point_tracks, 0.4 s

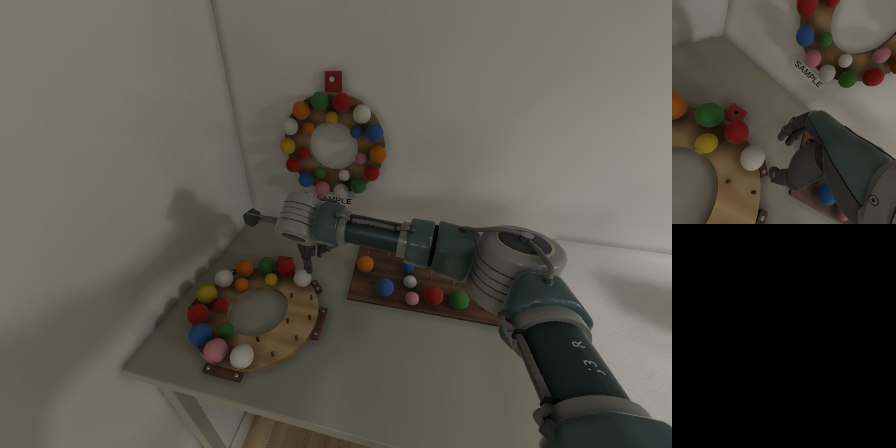R -55 86 687, 0 81 59, 20 -57 79, 43, tips 15 18 125, 24 76 126, 6 75 126, -10 41 63, -21 39 58. Base. Head -7 36. Camera 559, 0 -81 -58
0: (309.4, 217.5, 0.616)
1: (308.4, 268.0, 0.662)
2: (315.2, 250.4, 0.711)
3: (0.015, 0.018, 0.125)
4: (0.024, 0.076, 0.126)
5: (0.006, 0.075, 0.126)
6: (-0.010, 0.041, 0.063)
7: (-0.021, 0.039, 0.058)
base: (0.000, 0.000, 0.000)
head: (-0.130, 0.620)

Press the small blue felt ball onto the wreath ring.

0: (354.1, 210.5, 0.625)
1: (348.1, 260.3, 0.672)
2: (356.3, 244.2, 0.719)
4: (0.024, 0.075, 0.126)
6: (-0.010, 0.041, 0.064)
7: (-0.021, 0.039, 0.060)
